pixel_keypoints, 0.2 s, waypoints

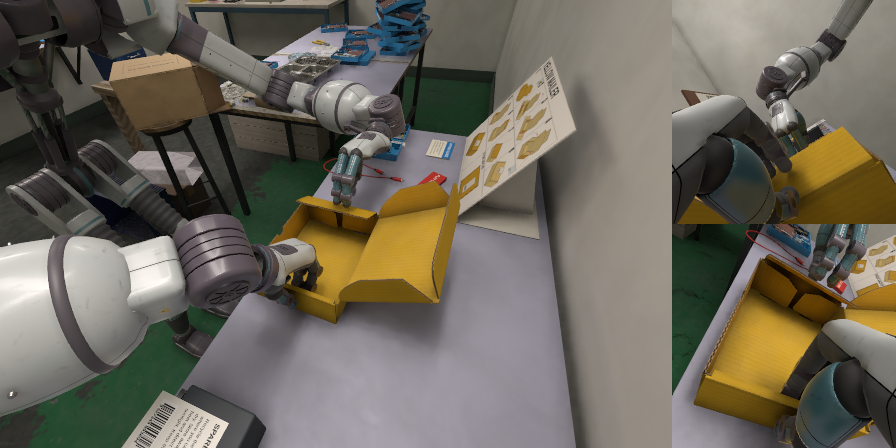R -80 133 574, 3 74 67, 58 -56 59, 3, tips 15 44 151, 26 65 152, 6 71 152. L 22 -59 685, -23 97 10, 32 -2 95, 23, tips 25 -46 149, 30 -87 154, 6 -91 154. Base. Camera 533, -5 -72 -70

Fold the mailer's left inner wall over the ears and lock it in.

R450551523455616524461607518t510533487i503482492m500495498 L515396460512471513504480506t496518505i500503501m500506501 B500500499
